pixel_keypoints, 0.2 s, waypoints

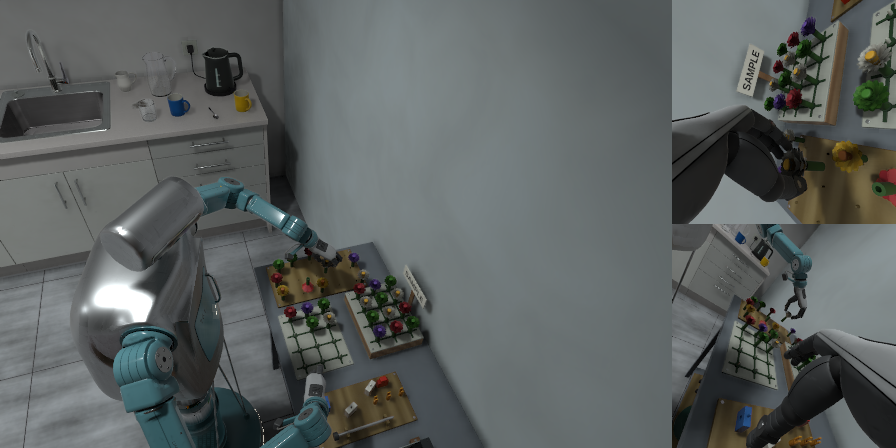R -63 473 1269, -4 51 86, 12 -86 51, 96, tips 15 -12 123, 21 106 124, 4 106 125. L -34 138 1671, 3 44 90, -96 -23 15, 37, tips 15 -19 124, 21 -72 126, 4 -70 125. Base. Camera 1424, 6 -71 -70

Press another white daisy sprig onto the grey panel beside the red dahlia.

R476738500t500500500i500500500 L481551478478567479489572479t500497499i500501500m500501499 B500500500
